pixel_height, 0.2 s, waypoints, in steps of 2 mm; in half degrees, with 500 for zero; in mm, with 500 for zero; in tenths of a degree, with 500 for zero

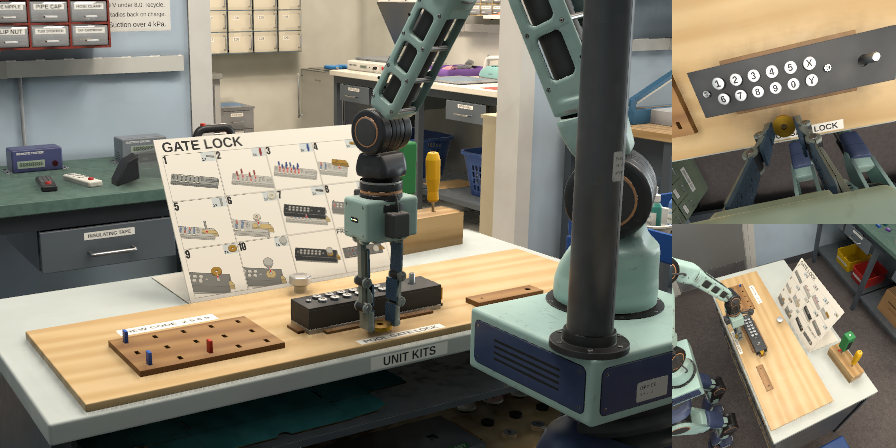R 66 472 1409, 0 100 -1, 83 0 56, 35. Base. Camera 1395, 0 23 97, 100 0 0

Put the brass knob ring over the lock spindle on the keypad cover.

R380294476500500499466 B500500500
